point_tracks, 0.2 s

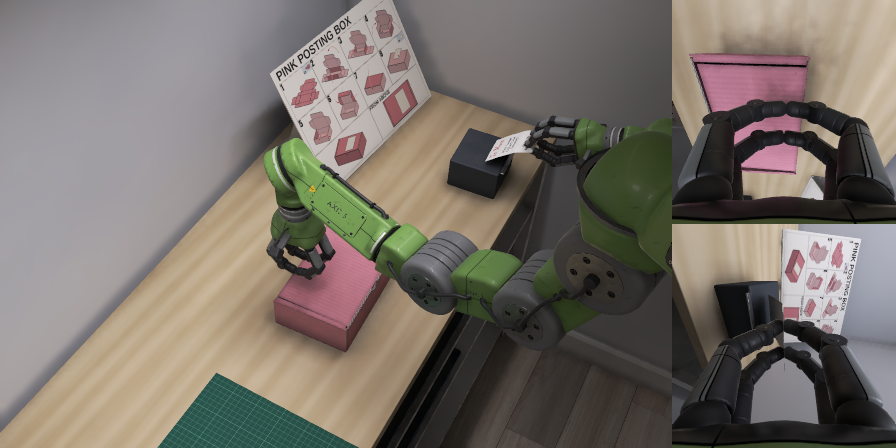R 410 -171 1696, -83 -7 56, -33 -75 -58, 0, tips 18 -6 146, 18 5 146, -18 5 146, -18 -6 146. L -62 80 1511, 4 69 73, -89 -31 34, 0, tips 18 8 130, 18 -5 130, -18 -6 130, -18 7 130. Base. Camera 1287, 0 -67 -74
0: (591.8, 141.0, 1.629)
1: (534.5, 144.1, 1.701)
2: (532.7, 136.3, 1.690)
3: (0.018, -0.006, 0.146)
4: (0.018, 0.005, 0.146)
5: (-0.018, 0.005, 0.146)
6: (-0.018, -0.006, 0.146)
10: (296.7, 221.7, 1.424)
11: (296.8, 264.6, 1.515)
12: (306.3, 268.2, 1.508)
13: (0.018, 0.008, 0.130)
14: (0.018, -0.005, 0.130)
15: (-0.018, -0.006, 0.130)
16: (-0.018, 0.007, 0.130)
base: (0.000, 0.000, 0.000)

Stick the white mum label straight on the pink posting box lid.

0: (580.2, 134.7, 1.597)
1: (524.5, 143.8, 1.677)
2: (521.5, 135.9, 1.666)
3: (0.018, 0.002, 0.142)
4: (0.018, -0.007, 0.140)
5: (-0.018, -0.007, 0.140)
6: (-0.018, 0.004, 0.141)
10: (296.7, 221.6, 1.424)
11: (296.7, 264.5, 1.515)
12: (306.3, 268.1, 1.508)
13: (0.018, 0.007, 0.130)
14: (0.018, -0.003, 0.129)
15: (-0.018, -0.003, 0.129)
16: (-0.018, 0.004, 0.128)
